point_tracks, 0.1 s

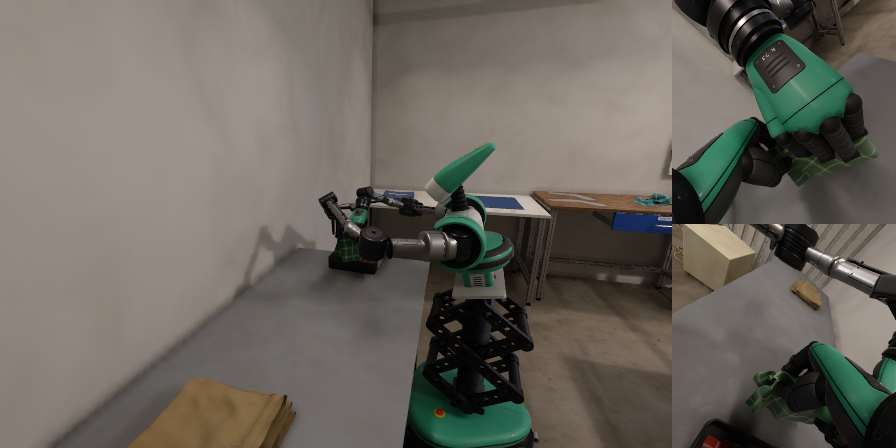R 110 70 1474, 1 97 26, -37 24 -90, 0, tips 15 43 122, 19 59 125, 4 58 125, -12 55 122, -27 55 110. L 24 60 1511, 1 95 30, -38 28 -88, 0, tips 16 -46 121, 22 -61 125, 4 -61 124, -12 -56 122, -27 -58 109. Base. Camera 681, -1 -96 -29
0: (360.0, 212.5, 1.443)
1: (360.4, 238.1, 1.483)
2: (359.0, 239.4, 1.465)
3: (0.015, 0.043, 0.122)
4: (0.019, 0.059, 0.125)
5: (0.004, 0.058, 0.125)
6: (-0.012, 0.055, 0.122)
7: (-0.027, 0.055, 0.110)
10: (339.9, 210.8, 1.475)
11: (339.4, 236.9, 1.502)
12: (341.0, 235.5, 1.519)
13: (0.016, -0.046, 0.121)
14: (0.022, -0.061, 0.125)
15: (0.004, -0.061, 0.124)
16: (-0.012, -0.056, 0.122)
17: (-0.027, -0.058, 0.109)
base: (0.000, 0.000, 0.000)

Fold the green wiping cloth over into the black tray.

0: (360.0, 212.0, 1.459)
1: (360.4, 237.4, 1.500)
2: (359.1, 238.7, 1.482)
3: (0.019, 0.068, 0.109)
4: (0.020, 0.040, 0.117)
5: (0.005, 0.050, 0.121)
6: (-0.013, 0.054, 0.122)
10: (340.6, 210.4, 1.491)
11: (339.9, 236.2, 1.518)
12: (341.5, 234.8, 1.536)
13: (0.019, -0.068, 0.110)
14: (0.020, -0.044, 0.119)
15: (0.004, -0.053, 0.121)
17: (-0.027, -0.059, 0.109)
